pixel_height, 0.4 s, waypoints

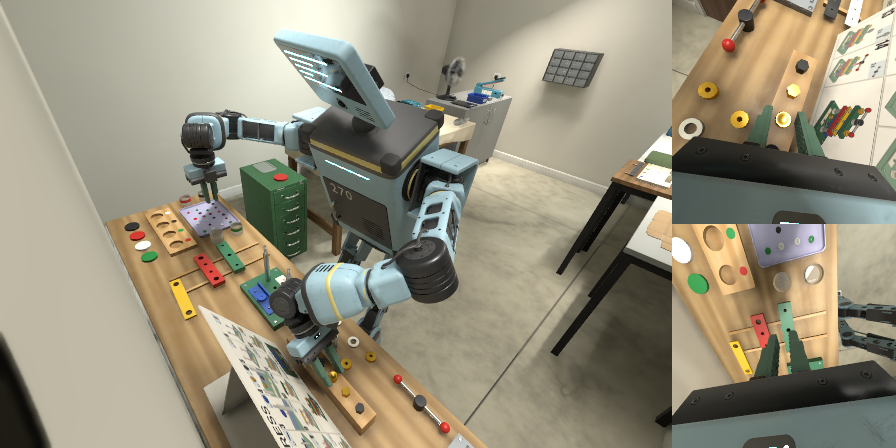R -378 540 885, 0 100 2, 75 -1 66, 15. L 27 705 396, 50 76 -42, -64 0 -77, 32. Base. Camera 761, 3 58 82, 100 -5 0

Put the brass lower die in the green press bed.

R210197221 L332373058500500500481 B500500500
